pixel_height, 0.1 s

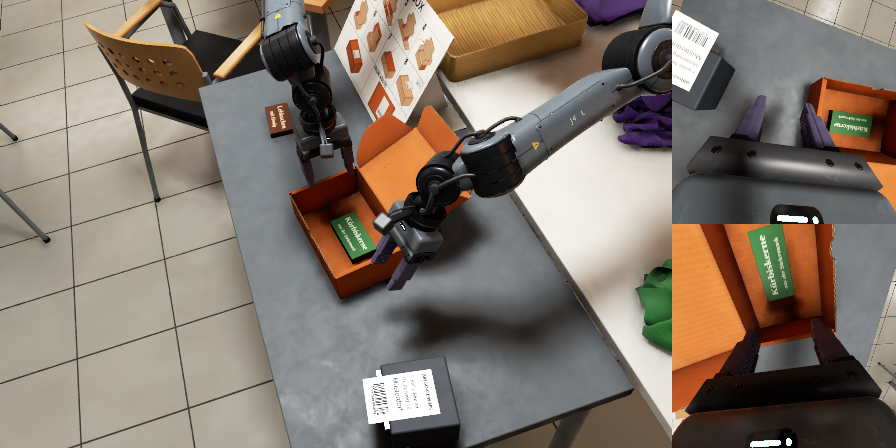R -119 925 848, 3 100 -8, -93 0 -37, 72. L -13 907 596, -46 87 -20, -41 0 91, 50. Base. Camera 1052, -9 79 61, 99 11 0

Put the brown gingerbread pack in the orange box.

R318155131500503500504 L387270146500500500500 B500500500
